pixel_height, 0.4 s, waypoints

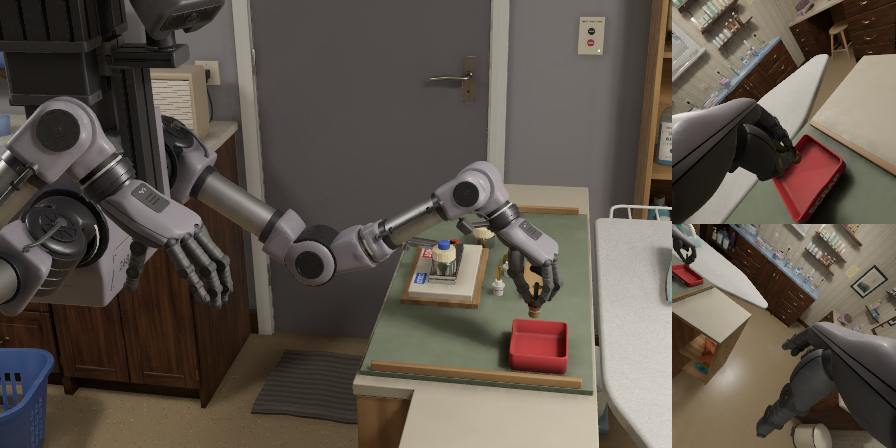R -211 511 1012, 0 100 0, 98 0 -21, 96, tips 15 -12 123, 26 105 124, 5 106 125, -16 106 122, -40 102 103. L 316 793 1476, 5 100 -3, -84 6 54, 4, tips 16 -39 122, 22 -60 124, 5 -57 123, -12 -43 56, -28 -40 51. Base. Camera 927, -2 40 92, 100 4 0

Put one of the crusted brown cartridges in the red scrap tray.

R175285416 L535321096500500499496t503472485i498517493m500513493r500499500l500501501 B500500500
